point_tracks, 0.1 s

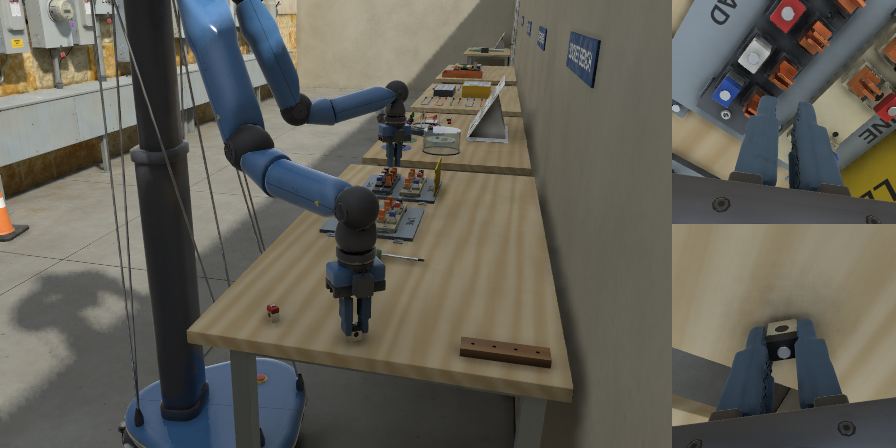R 34 183 1058, 0 94 35, 94 -11 32, 21. L 186 -197 1895, 0 94 34, 97 -8 23, 14. Base. Camera 564, 0 -94 -34
0: (354.8, 263.4, 1.016)
1: (343.1, 326.3, 1.051)
2: (364.3, 322.4, 1.064)
10: (394.1, 124.8, 1.854)
11: (397.7, 161.6, 1.899)
12: (387.6, 162.2, 1.891)
base: (0.000, 0.000, 0.000)

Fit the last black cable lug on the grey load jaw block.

0: (355.1, 249.9, 1.012)
1: (348.8, 312.6, 1.050)
2: (359.2, 310.7, 1.056)
10: (394.1, 124.9, 1.854)
11: (397.7, 161.6, 1.899)
12: (387.6, 162.2, 1.891)
